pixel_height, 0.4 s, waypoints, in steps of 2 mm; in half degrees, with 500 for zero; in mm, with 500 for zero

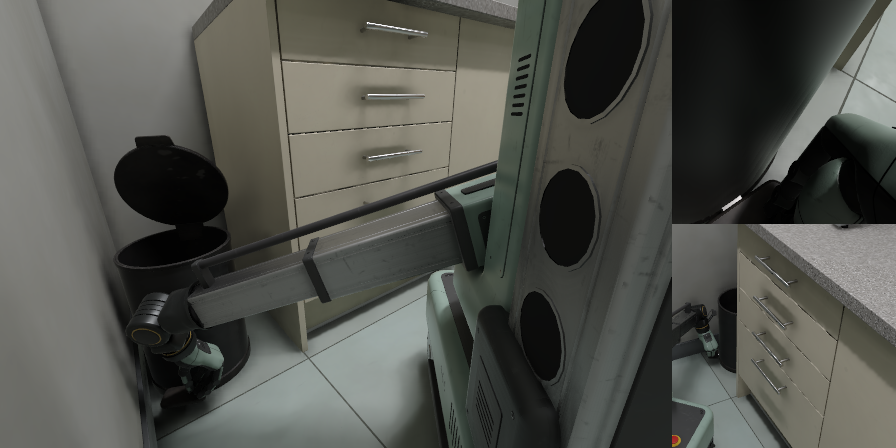R -339 546 514, -36 93 -8, 72 33 61, 0, tips 13 38 123, 22 48 125, 4 49 125, -12 51 122. Camera 612, -2 33 94, 100 5 0

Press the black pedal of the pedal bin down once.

R204369055t501503500i501503501m500500500r500500500
